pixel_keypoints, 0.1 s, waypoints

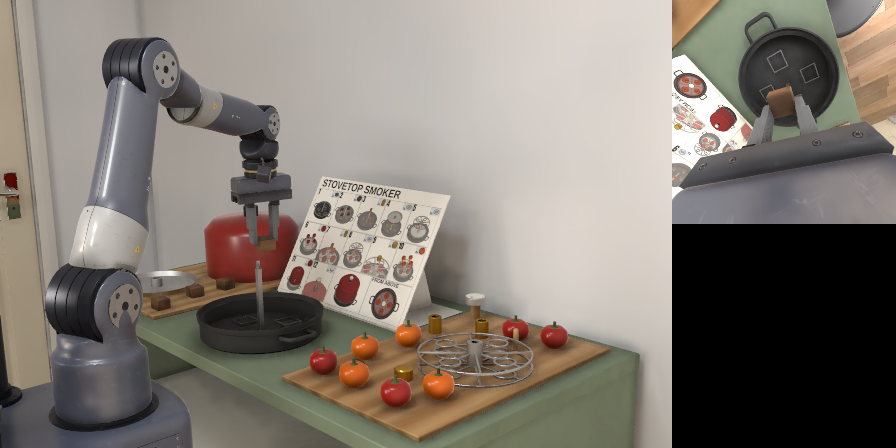R -143 24 1626, 3 98 21, -89 12 -43, 32. Base. Camera 562, -3 -98 -20

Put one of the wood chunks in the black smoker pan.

R432436492445523493425528492 B500500500
